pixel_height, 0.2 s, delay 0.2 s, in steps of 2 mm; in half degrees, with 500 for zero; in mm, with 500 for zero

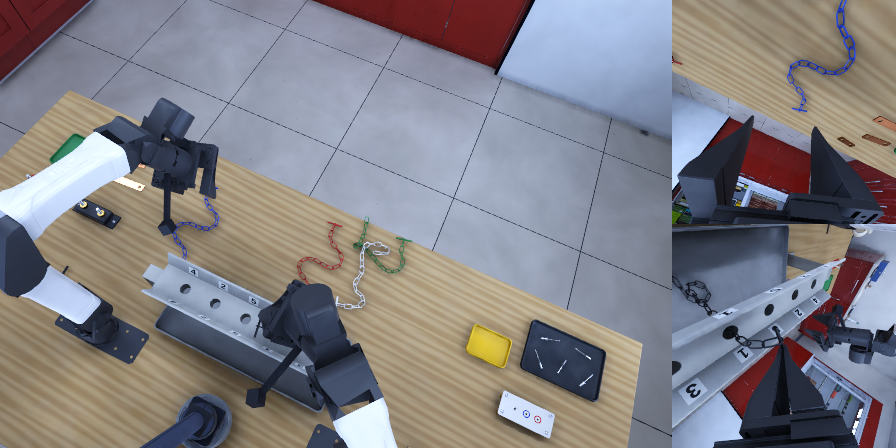R -81 767 195, -49 60 63, -73 -68 8, 2. L -254 856 486, 24 91 33, -96 18 22, 75. Camera 1788, 5 90 44, 100 -6 0

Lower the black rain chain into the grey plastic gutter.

R263316509500500500498 L196192466
